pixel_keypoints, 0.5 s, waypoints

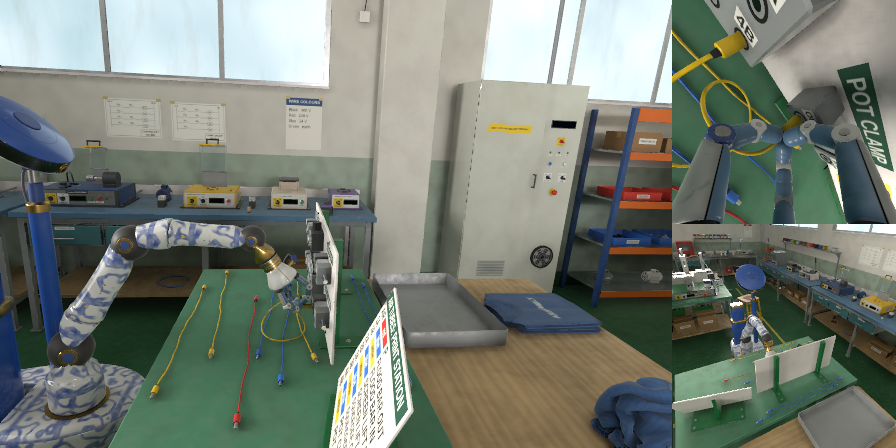R -99 243 1212, 54 80 24, 49 -7 -87, 3, tips 0 -10 133, 7 4 130, -9 5 134. Base. Camera 647, 4 -97 -24

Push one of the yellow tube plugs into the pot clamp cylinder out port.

R446575501467621498469621504t500505497i502501501m505498497 B500500500
